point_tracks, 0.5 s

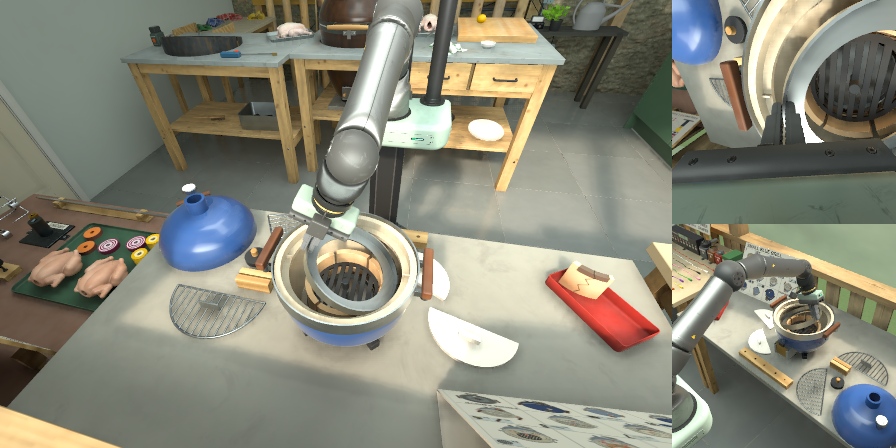R -53 40 605, -34 62 71, 91 41 8, 3. Base. Camera 644, -4 -73 -68
0: (328.1, 203.0, 0.520)
1: (302.7, 241.0, 0.604)
2: (313.5, 245.8, 0.606)
base: (0.000, 0.000, 0.000)

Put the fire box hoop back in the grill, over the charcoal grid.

0: (308.7, 219.0, 0.559)
1: (296.4, 256.9, 0.644)
2: (305.4, 259.9, 0.643)
